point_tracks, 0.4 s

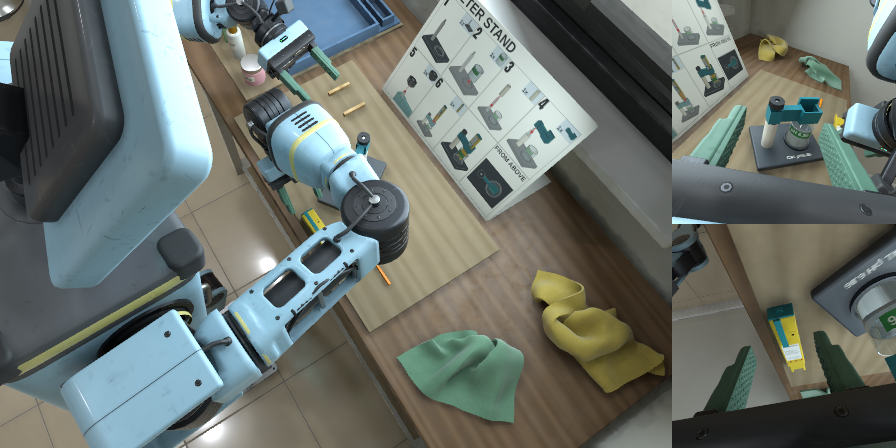R -67 -51 972, 25 71 66, 83 -51 23, 56. L -34 -277 930, 68 73 1, -70 66 -27, 70. Base. Camera 965, 1 -37 -93
0: (284.1, 152.2, 0.893)
1: (287.3, 207.8, 0.964)
2: (318.2, 189.5, 0.981)
10: (277.0, 39.9, 0.929)
11: (301.8, 97.3, 0.918)
12: (334.1, 71.1, 0.942)
base: (0.000, 0.000, 0.000)

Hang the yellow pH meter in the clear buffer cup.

0: (286.8, 158.2, 0.899)
1: (289.8, 212.8, 0.971)
2: (320.5, 194.5, 0.988)
10: (277.1, 39.7, 0.928)
11: (301.9, 97.2, 0.917)
12: (334.3, 70.9, 0.941)
